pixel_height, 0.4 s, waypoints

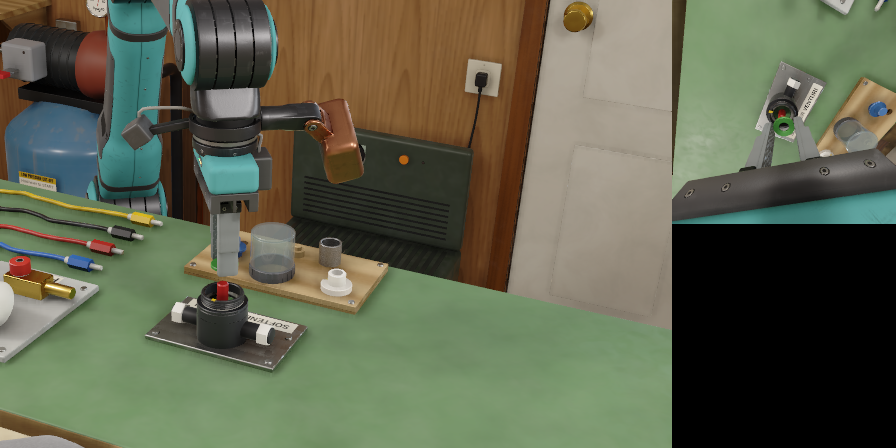R -89 465 910, 0 100 0, -27 0 96, 28. Camera 566, 2 42 91, 100 -6 0

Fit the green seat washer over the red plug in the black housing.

R221267087500500500498
